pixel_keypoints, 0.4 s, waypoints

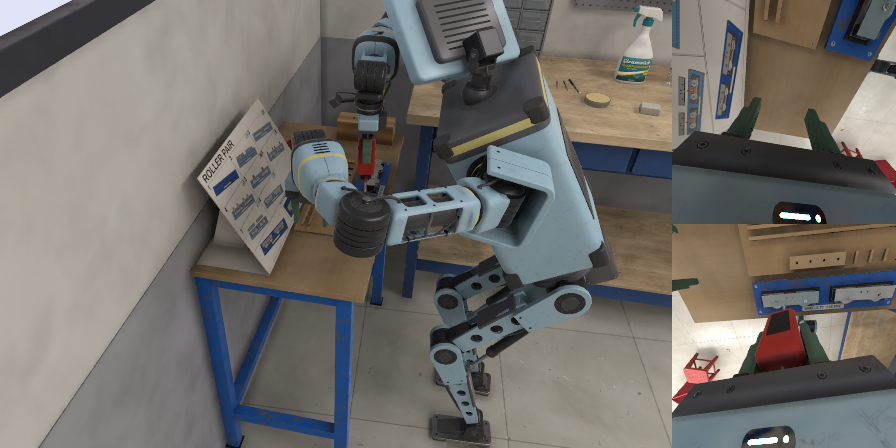R 78 -180 1441, -1 79 61, 6 -61 79, 43. L -61 -11 1391, -1 79 61, 98 13 -16, 62. Base. Camera 951, 1 -79 -61

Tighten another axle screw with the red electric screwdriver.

R536318525532388528535374520 L473431500490495500458488499 B500499500
